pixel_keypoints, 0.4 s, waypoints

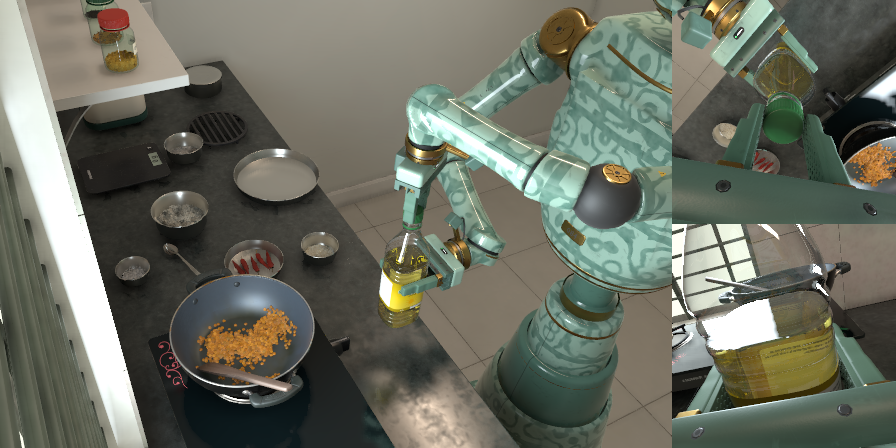R 118 101 1270, -89 27 -36, -45 -61 65, 70. L 141 -26 1169, -4 74 67, -51 56 -65, 35. Camera 1107, 5 -75 -66

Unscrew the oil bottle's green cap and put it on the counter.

R610547500570596501548553498 L588393498573486500584464497
